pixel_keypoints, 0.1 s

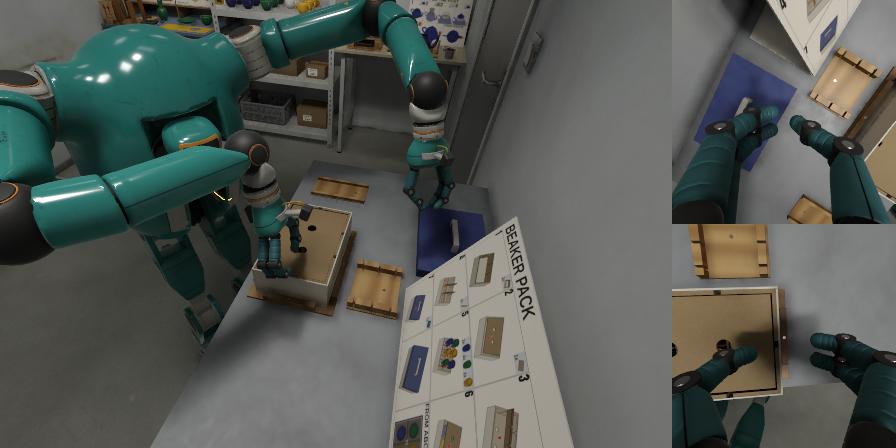R -92 76 674, 22 81 54, -24 58 -78, 53, tips 0 -36 133, 12 34 134, -12 35 134. L 205 -46 750, 13 89 44, -97 21 -15, 12, tips 0 15 146, 12 -14 146, -12 -14 147. Base. Camera 645, 3 -74 -67

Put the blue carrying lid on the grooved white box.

R427485482454541486439582478t500500500i500500500m500500500 L595392513585473512603468513t500507500i500493501m500493500 B500500500
